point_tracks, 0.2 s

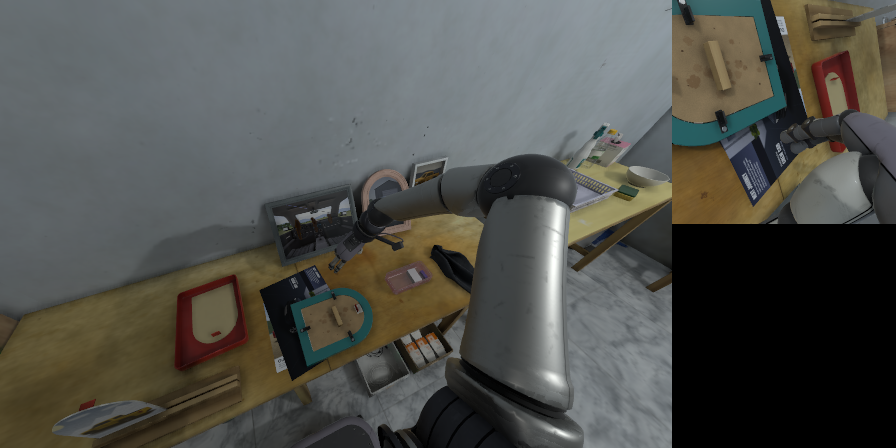R 33 106 669, -4 43 90, -80 53 -28, 81, tips 13 -9 104, 20 87 105, 5 89 105, -8 34 55. Base. Head -22 44. Camera 688, 0 -72 -69
0: (350.2, 245.1, 0.560)
1: (359.1, 249.2, 0.683)
2: (332.7, 268.5, 0.654)
3: (0.013, -0.009, 0.104)
4: (0.020, 0.087, 0.105)
5: (0.005, 0.089, 0.105)
6: (-0.008, 0.034, 0.055)
base: (0.000, 0.000, 0.000)
head: (-0.380, 0.765)

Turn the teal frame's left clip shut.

0: (354.8, 244.3, 0.555)
1: (361.8, 243.5, 0.681)
2: (336.0, 264.1, 0.656)
3: (0.013, -0.011, 0.103)
4: (0.020, 0.089, 0.105)
5: (0.005, 0.090, 0.105)
head: (-0.377, 0.765)
